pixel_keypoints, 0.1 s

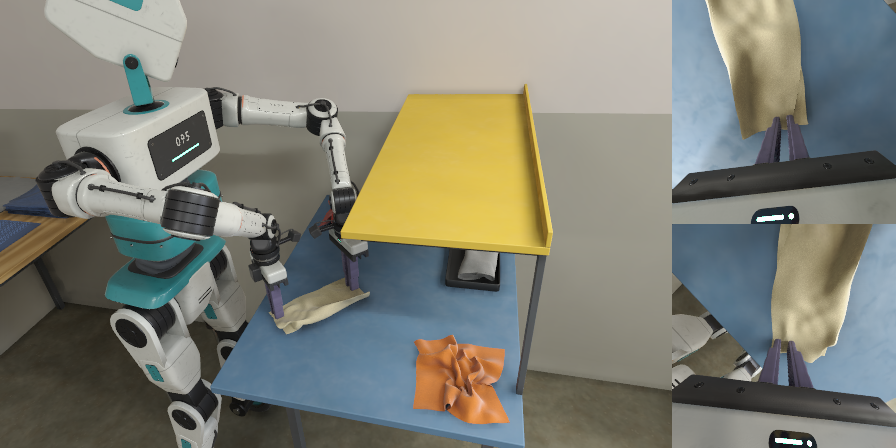R -153 226 1245, 9 85 52, 47 42 -77, 13. L 44 163 1316, 9 85 52, -47 -42 78, 12. Base. Camera 841, -9 -85 -52

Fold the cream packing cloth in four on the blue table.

R433575501438626499442633504 L512535502513584500517591505 B500500500
